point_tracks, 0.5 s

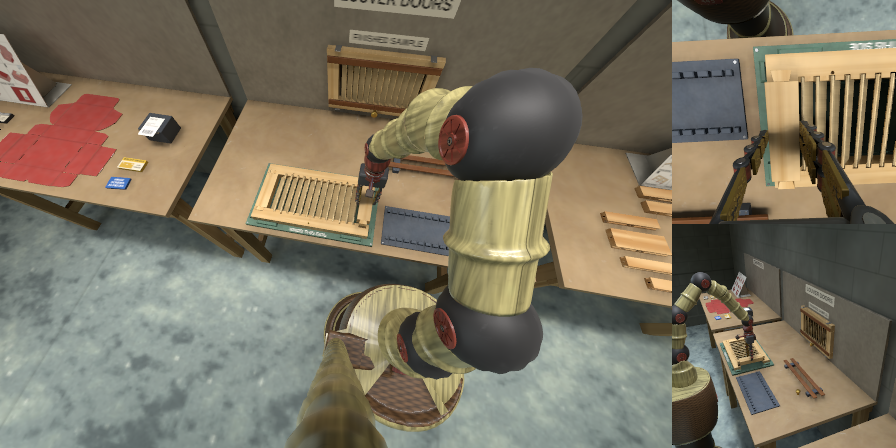R 121 -96 871, -1 41 91, -98 -18 7, 49. Base. Head 11 66. Camera 846, 0 -40 -91
0: (370.6, 180.3, 0.762)
1: (374.8, 199.8, 0.869)
2: (357.2, 196.8, 0.874)
base: (0.000, 0.000, 0.000)
head: (0.187, 1.150)

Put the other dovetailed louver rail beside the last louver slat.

0: (370.9, 180.9, 0.765)
1: (373.9, 200.1, 0.872)
2: (358.7, 197.5, 0.876)
